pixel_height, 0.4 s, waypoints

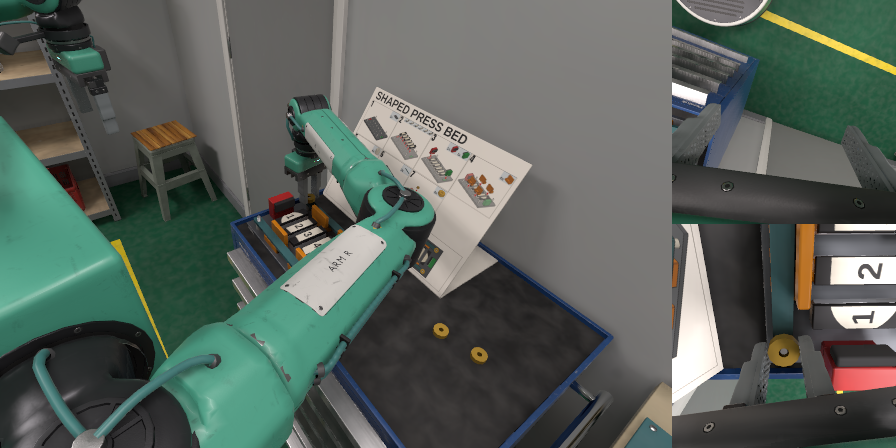R -39 539 744, 0 100 -1, -70 -1 -71, 27. L -428 318 665, 0 100 0, -73 0 69, 110. Base. Camera 593, 3 64 76, 100 -5 0

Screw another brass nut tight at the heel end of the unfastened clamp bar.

R309194054500441501515 L097115275500500500500 B500500500
